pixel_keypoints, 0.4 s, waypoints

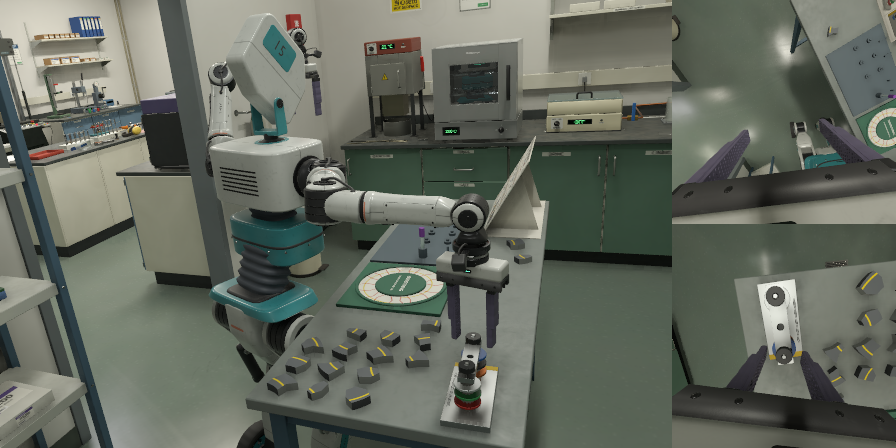R 274 223 1079, 10 94 32, -80 -11 59, 62. L -113 -411 1975, 10 94 32, 72 16 -68, 128. Base. Camera 1519, -10 -94 -32

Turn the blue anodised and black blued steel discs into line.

R634610511655697511616682511
